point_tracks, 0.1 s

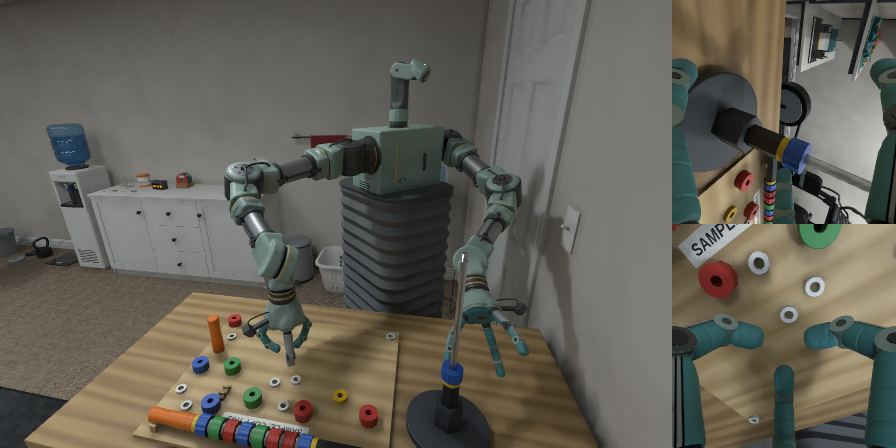R -111 300 786, 3 94 35, -28 -33 90, 37, tips 0 -27 133, 23 13 132, -23 13 133. L 315 279 694, -8 78 -62, 42 -54 -73, 142, tips 0 82 147, 71 -41 147, -71 -41 147. Base. Camera 671, -4 -93 -35
0: (282.6, 308.3, 0.743)
1: (289.1, 360.4, 0.760)
2: (285.4, 343.9, 0.811)
3: (0.000, -0.027, 0.133)
4: (0.023, 0.013, 0.132)
5: (-0.023, 0.013, 0.133)
10: (477.4, 304.4, 0.769)
11: (520.8, 347.9, 0.635)
12: (461.0, 367.6, 0.753)
13: (0.000, 0.082, 0.147)
14: (0.071, -0.041, 0.147)
15: (-0.071, -0.041, 0.147)
base: (0.000, 0.000, 0.000)

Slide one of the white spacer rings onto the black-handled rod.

0: (269.7, 324.5, 0.773)
1: (276.4, 374.4, 0.789)
2: (273.2, 357.8, 0.840)
3: (0.000, -0.026, 0.133)
4: (0.023, 0.013, 0.133)
10: (477.3, 304.4, 0.769)
11: (520.7, 347.9, 0.635)
12: (460.9, 367.6, 0.753)
base: (0.000, 0.000, 0.001)
